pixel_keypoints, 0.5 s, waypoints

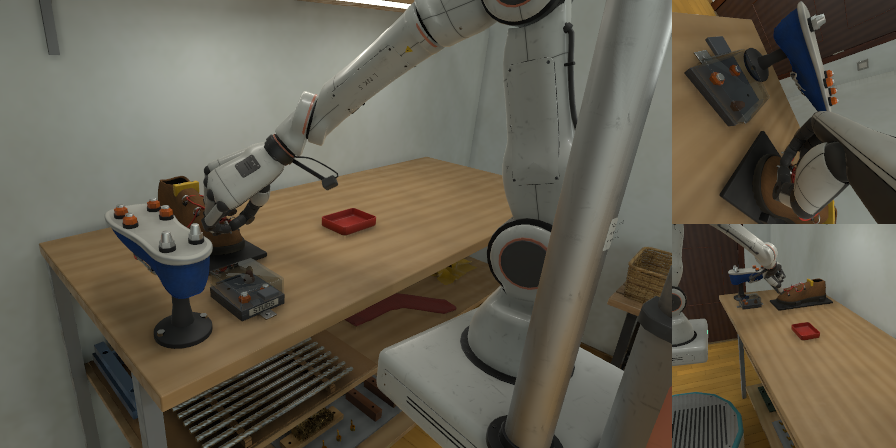R -224 11 943, -37 61 70, -75 26 -61, 0, tips 24 55 155, 26 76 157, 9 63 94, -14 59 84, -31 58 76. Base. Camera 445, 4 -93 -37

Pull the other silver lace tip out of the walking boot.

R404451502396507502387510502t500503499i500497499m500500501r500500501l501500501 B500500500
